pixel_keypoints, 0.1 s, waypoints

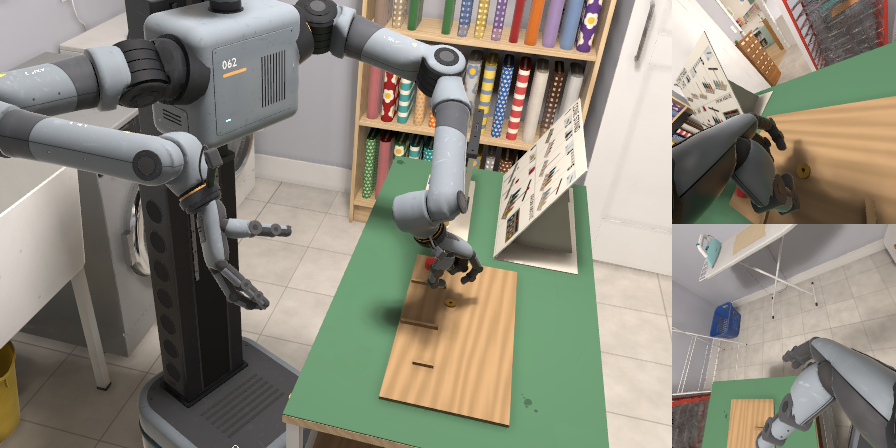R -100 65 1042, 87 38 32, -30 92 -26, 96, tips 17 -13 122, 29 106 123, 6 107 125, -18 107 121. L 241 125 1411, -4 84 55, -90 21 -39, 20, tips 18 -21 107, 26 -72 109, 6 -44 75, -13 -40 67. Base. Camera 916, 4 -84 -54

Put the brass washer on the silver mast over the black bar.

R363518500i500500500m500500500r500500500 L621534510604607508621599510t500500500i500500500m500500500r500500499 B500500500
